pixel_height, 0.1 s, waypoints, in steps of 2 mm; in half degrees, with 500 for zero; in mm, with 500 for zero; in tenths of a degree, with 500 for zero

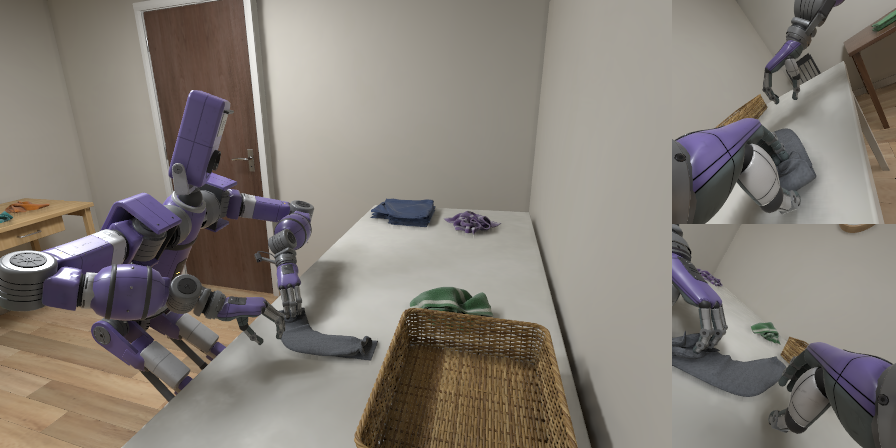R -188 540 859, 40 91 5, 90 -41 13, 36, tips 15 21 125, 21 72 125, 4 73 125, -13 73 121. L -166 589 1054, 7 96 -26, -23 27 94, 45, tips 15 -16 124, 21 -76 126, 4 -76 125, -12 -77 122. Base. Camera 1393, -1 30 95, 100 5 0

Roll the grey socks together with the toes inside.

R268334426500500500501t500500500r500500500 L288312400496500499487t500496500i500509500m500508500r500508500 B500500500
